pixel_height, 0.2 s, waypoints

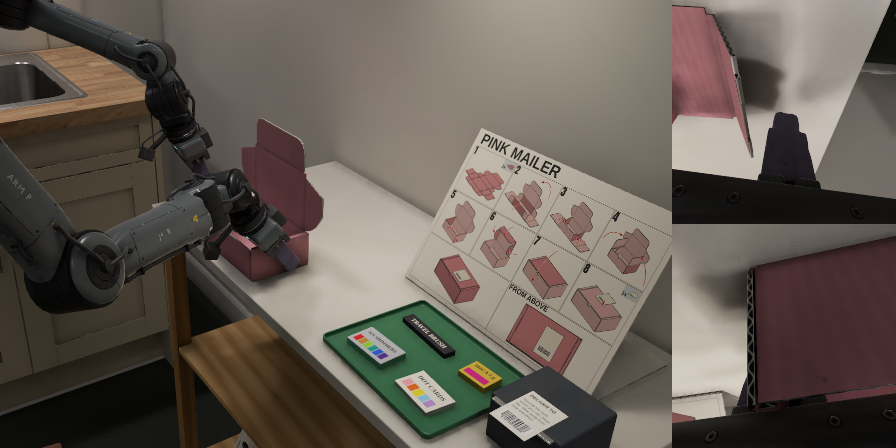R -68 705 1226, 48 81 35, -58 0 81, 14. L -257 672 1489, 30 94 18, -47 -2 88, 0. Base. Camera 726, 1 46 89, 100 -3 0

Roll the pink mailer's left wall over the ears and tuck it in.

R286267008502500497497 L209199024500486496500 B500500500
